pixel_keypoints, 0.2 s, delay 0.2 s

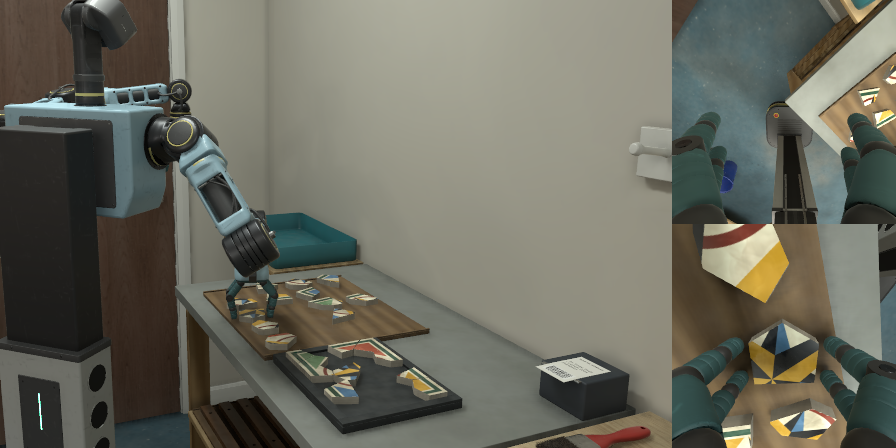R -208 215 1819, -2 98 22, -99 2 -15, 72, tips 18 -44 131, 19 44 131, -19 44 131, -19 -44 131. L -438 -154 2090, -2 98 22, 94 9 -32, 112, tips 19 66 131, 19 -66 131, -19 -66 131, -19 66 131. Base. Camera 636, 2 -98 -22

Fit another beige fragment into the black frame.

R415558500432627500399629501t500506500i500494500m500495500r500508500 L345355500367420500326415500 B500500500
